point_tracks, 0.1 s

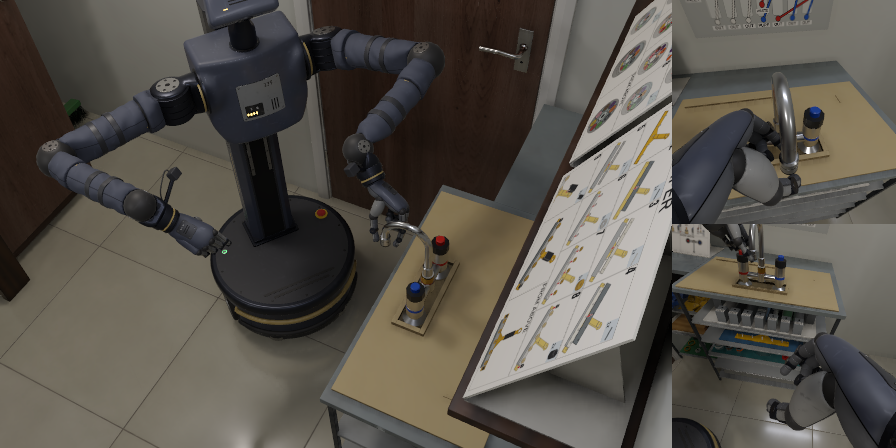R -285 34 1822, 36 23 90, 79 44 -43, 20, tips 15 22 124, 15 72 125, 6 43 74, -10 41 66, -21 39 59. L 119 35 1754, -13 94 31, -94 -22 26, 19, tips 15 -23 124, 15 -71 126, 6 -44 74, -10 -40 66, -21 -39 59. Base. Camera 1556, -7 -63 -77
0: (192.5, 226.2, 1.713)
1: (212.8, 233.4, 1.830)
2: (224.7, 240.7, 1.813)
3: (0.015, 0.022, 0.124)
4: (0.015, 0.072, 0.125)
5: (0.006, 0.043, 0.074)
6: (-0.010, 0.041, 0.066)
7: (-0.021, 0.039, 0.059)
10: (393.5, 189.4, 1.717)
11: (377.6, 236.1, 1.759)
12: (393.4, 239.7, 1.749)
13: (0.015, -0.023, 0.124)
14: (0.015, -0.071, 0.126)
15: (0.006, -0.044, 0.074)
16: (-0.010, -0.040, 0.066)
17: (-0.021, -0.039, 0.059)
base: (0.000, 0.000, 0.000)

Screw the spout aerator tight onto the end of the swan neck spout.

0: (192.6, 226.4, 1.713)
1: (212.9, 233.6, 1.830)
2: (224.7, 240.9, 1.813)
4: (0.015, 0.071, 0.125)
5: (0.006, 0.044, 0.074)
7: (-0.022, 0.040, 0.060)
10: (403.9, 193.7, 1.708)
11: (380.6, 235.2, 1.762)
12: (391.5, 241.9, 1.747)
13: (0.015, -0.027, 0.124)
14: (0.015, -0.064, 0.125)
15: (0.006, -0.044, 0.073)
16: (-0.010, -0.040, 0.065)
17: (-0.022, -0.040, 0.059)
